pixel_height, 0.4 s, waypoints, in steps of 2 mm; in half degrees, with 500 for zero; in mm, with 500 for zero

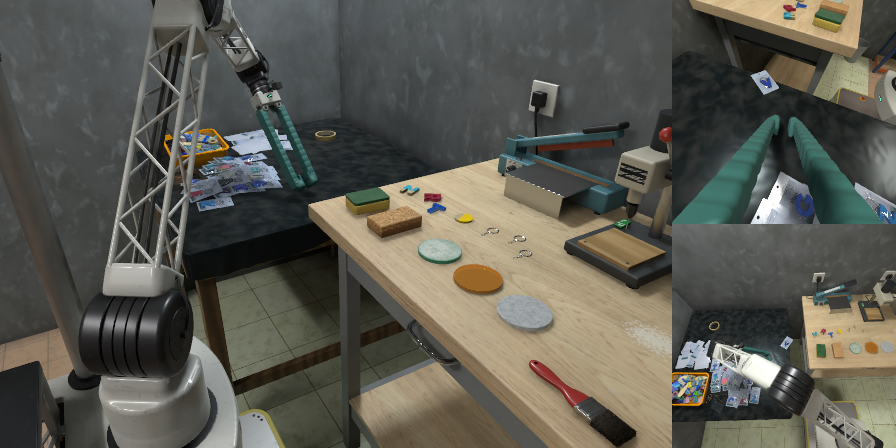R -119 620 1446, 40 81 -43, -72 -1 -70, 23. Camera 1421, -1 47 88, 100 2 0

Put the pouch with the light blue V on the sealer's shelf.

R300180400500465501492
